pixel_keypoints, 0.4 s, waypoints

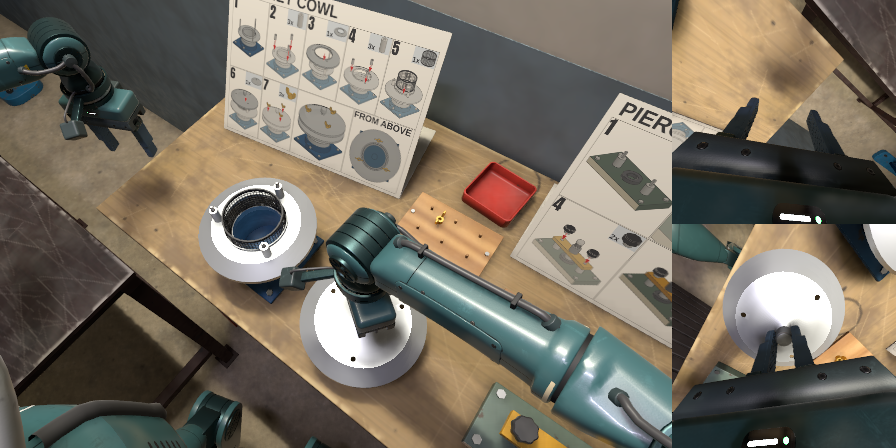R 39 124 603, 5 49 87, -27 -83 48, 21. L -373 -142 759, 5 49 87, -97 -17 15, 68. Base. Camera 690, -5 -49 -87

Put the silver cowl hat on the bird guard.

R510511344519591377507561371 L260308500
